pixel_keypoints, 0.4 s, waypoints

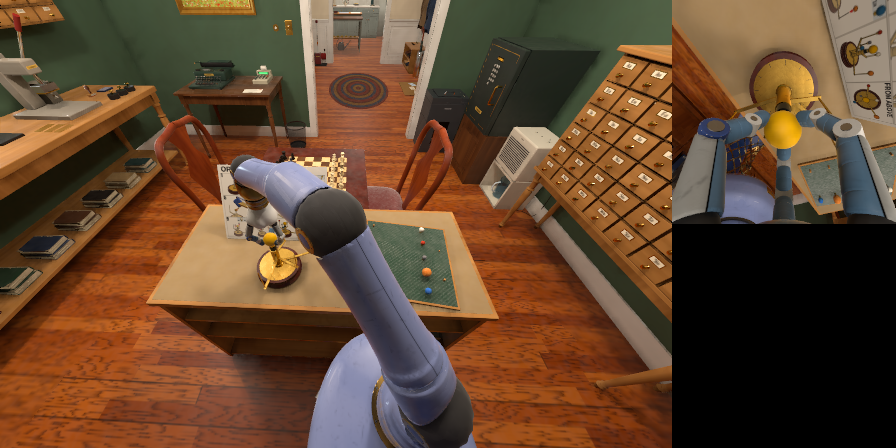R -209 46 713, 0 68 73, 86 -38 35, 35, tips 0 -26 146, 21 11 145, -22 13 145. Base. Camera 740, 0 -68 -74

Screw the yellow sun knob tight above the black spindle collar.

R426479504430518524440524481t500522490i474486485m526482484 B500500500
